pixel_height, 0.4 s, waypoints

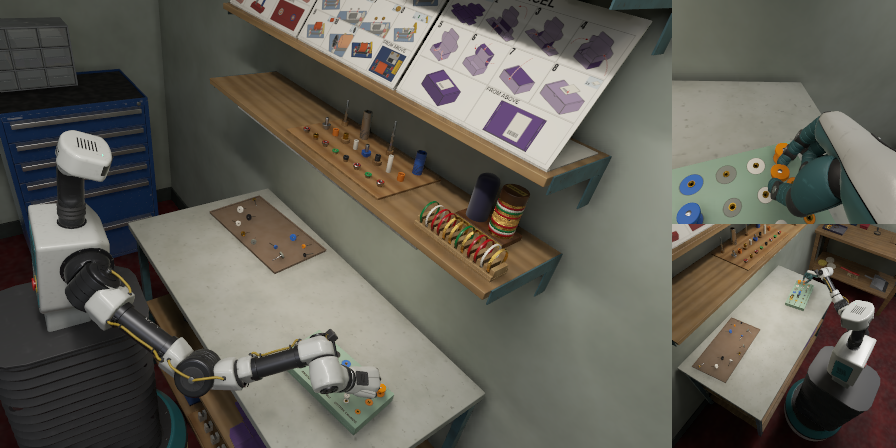R 214 1094 852, 7 88 47, 99 -12 8, 5, tips 15 34 124, 15 63 125, 7 45 65, -10 42 58, -22 41 53. Base. Camera 1189, 7 57 82, 99 -13 0

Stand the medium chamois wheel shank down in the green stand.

R370388088516538508495t500506499i501494498m500500500r500499501l501499501 B500500500
